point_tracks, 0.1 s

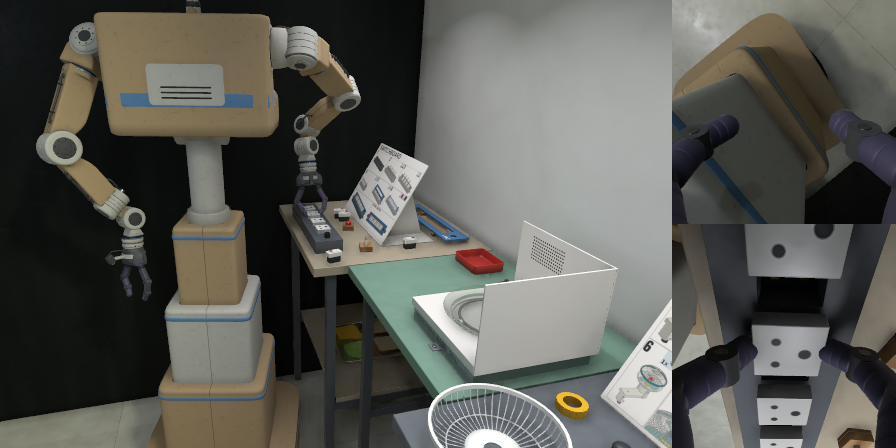R -86 -42 1706, 8 99 10, 96 -10 25, 37, tips 0 -24 145, 0 30 146. L -609 214 1456, 1 99 16, -85 -8 52, 58, tips 0 38 146, 0 -37 147. Base. Camera 1454, 1 -94 -34
0: (308.1, 177.9, 1.694)
1: (303.1, 212.1, 1.699)
2: (318.7, 210.6, 1.713)
3: (0.000, -0.024, 0.145)
4: (0.000, 0.030, 0.146)
10: (132.9, 254.6, 1.436)
11: (128.2, 290.8, 1.476)
12: (144.3, 294.7, 1.435)
13: (0.000, 0.038, 0.146)
14: (0.000, -0.037, 0.147)
base: (0.000, 0.000, 0.000)

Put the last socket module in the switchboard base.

0: (308.1, 180.6, 1.696)
1: (305.1, 214.6, 1.703)
2: (316.6, 213.4, 1.714)
3: (0.000, 0.012, 0.126)
4: (0.000, -0.025, 0.114)
10: (132.9, 254.6, 1.436)
11: (128.1, 290.8, 1.476)
12: (144.4, 294.8, 1.435)
14: (0.000, -0.038, 0.147)
